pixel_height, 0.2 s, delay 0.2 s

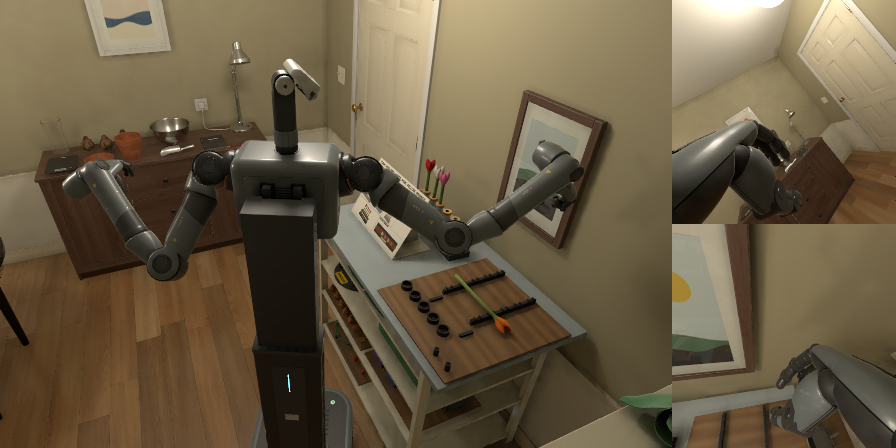R 662 715 1172, -13 91 40, 97 21 -16, 13, tips 17 26 124, 25 67 125, 6 44 75, -13 40 67. L -701 723 1314, 4 82 58, -6 58 -81, 45, tips 17 -16 123, 26 -77 124, 6 -77 124, -13 -41 67. Base. Camera 1186, 0 56 83, 100 0 0

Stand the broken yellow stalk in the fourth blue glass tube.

R548202471500500500499t500500500i500500499m500499499r500500500 L126181463500500500500t500500500i500500500m500501500r500500500 B503500541
